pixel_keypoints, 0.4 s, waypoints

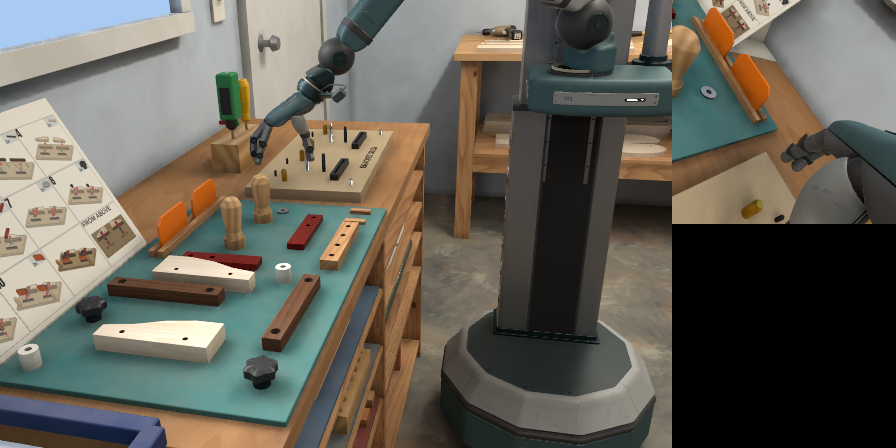R -111 -143 1390, -1 92 39, -99 5 -16, 96, tips 15 -10 123, 24 103 125, 6 104 125. Base. Camera 1284, -3 -92 -39

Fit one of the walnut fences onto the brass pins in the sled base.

R467290535484371529451371539t500527501i500476500m500479500 B500500500
